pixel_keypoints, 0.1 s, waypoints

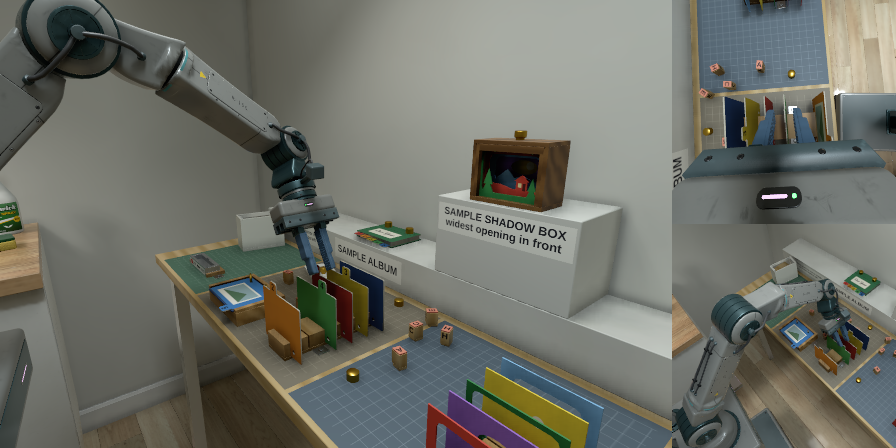R -27 73 705, 31 94 -15, -80 17 -57, 25. Base. Camera 408, -2 -96 -26

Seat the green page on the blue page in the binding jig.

R464479506494568505473578506 B500500500
